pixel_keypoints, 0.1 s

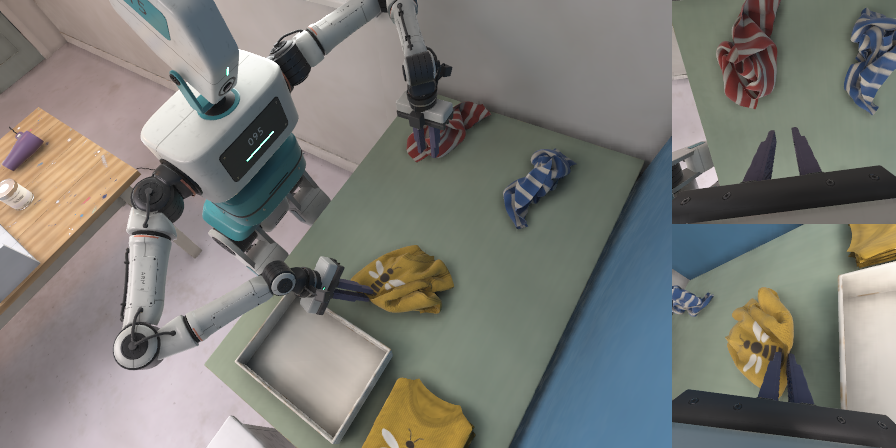R 76 178 1021, 77 23 59, -40 90 17, 11. L 248 -200 1069, 26 52 81, 77 39 -50, 29. Base. Camera 1004, -20 -49 -85

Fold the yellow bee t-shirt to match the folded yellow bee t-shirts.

R491592496532590495524613498 L587339500 B500500500
